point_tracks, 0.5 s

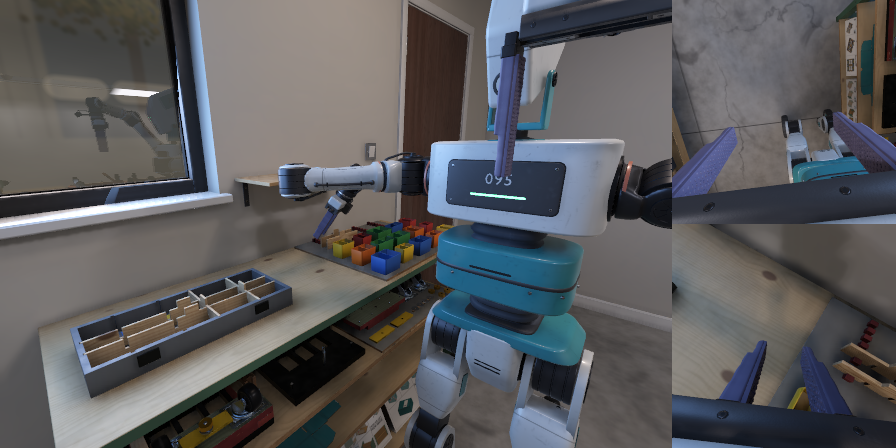R -58 32 1153, -50 77 40, 34 -25 91, 46. L 236 -53 295, 2 97 26, -73 -17 67, 128. Base. Camera 443, -2 -97 -26
0: (335.6, 206.2, 1.106)
1: (315.7, 234.1, 1.124)
2: (322.7, 229.3, 1.183)
10: (609.7, 24.5, 0.264)
11: (498.9, 164.2, 0.345)
12: (700.4, 171.8, 0.246)
base: (0.000, 0.000, 0.000)

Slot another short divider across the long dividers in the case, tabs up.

0: (352.1, 202.7, 1.188)
1: (333.4, 226.8, 1.229)
2: (343.3, 223.2, 1.279)
10: (609.7, 24.5, 0.264)
11: (499.0, 164.3, 0.345)
12: (700.7, 171.7, 0.246)
